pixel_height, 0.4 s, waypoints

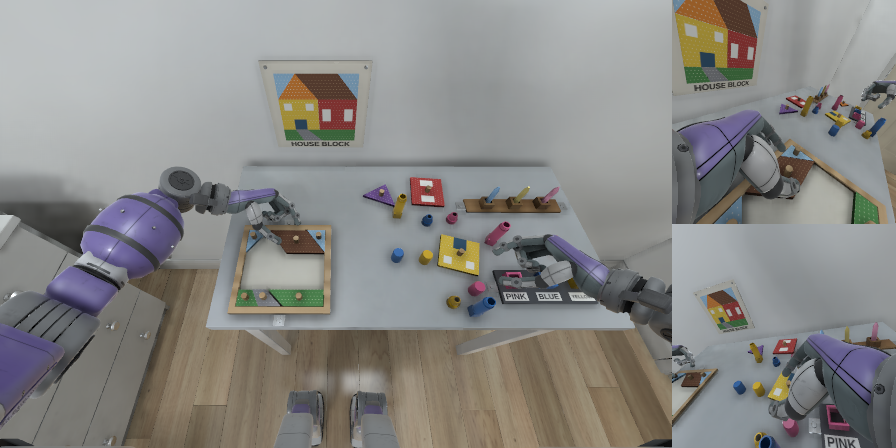R 310 477 199, -74 67 8, 11 0 99, 26, tips 15 18 125, 15 76 125, 7 43 74, -10 40 66. L -110 534 308, 58 66 -47, -62 -1 -78, 30, tips 15 -16 124, 15 -77 125, 7 -44 70, -10 -40 65. Base. Head 0 59. Camera 592, 0 86 52, 100 0 0

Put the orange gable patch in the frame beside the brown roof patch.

R539258088500535497499t500500500i500500500m500500500r500500500 L247216101499493498509t500506500i500494500m499500504r500500501 B500500500
